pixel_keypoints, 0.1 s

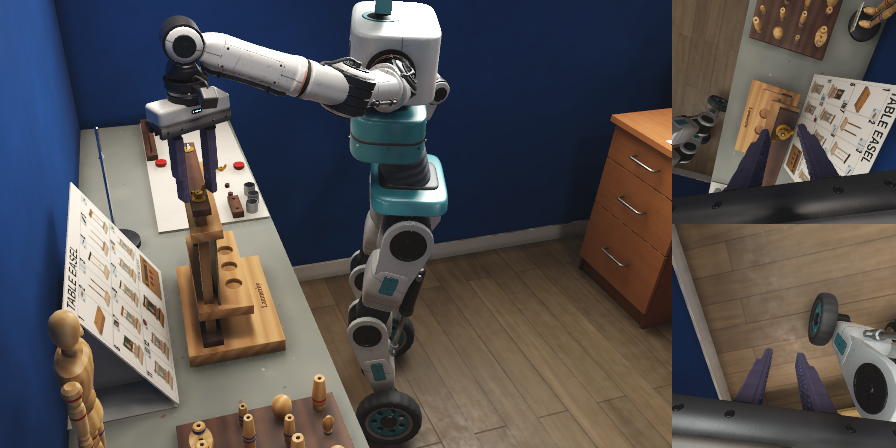R 155 21 2318, -3 84 54, -4 54 -84, 36. L -239 -60 1120, -2 84 53, -74 35 -58, 43. Base. Camera 1728, 3 -84 -54

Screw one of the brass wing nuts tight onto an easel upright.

R544464500 L355351500352459494371434506 B500500500
